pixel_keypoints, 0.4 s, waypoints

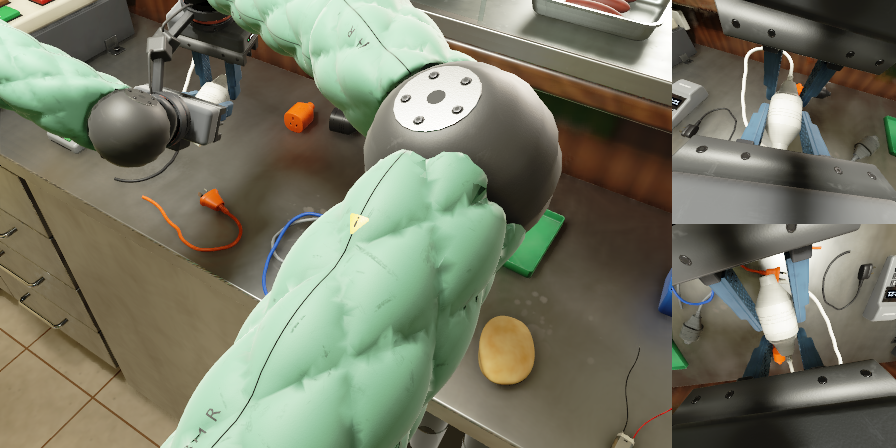R -171 -205 878, -6 56 83, -94 -32 15, 35. L -184 -175 866, 24 -32 92, 94 32 -14, 41. Camera 698, 0 -69 -72

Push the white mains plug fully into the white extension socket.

R379182512400292510374279508 L336335508392323508360308506
